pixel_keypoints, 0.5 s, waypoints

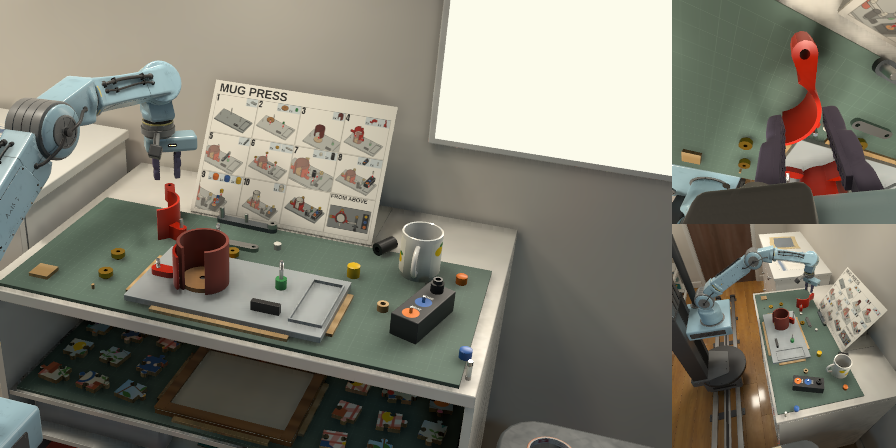R -371 -107 1847, -6 90 44, 94 -10 32, 31. Base. Camera 1762, 5 -89 -46

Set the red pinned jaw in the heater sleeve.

R324345523314424525338423522
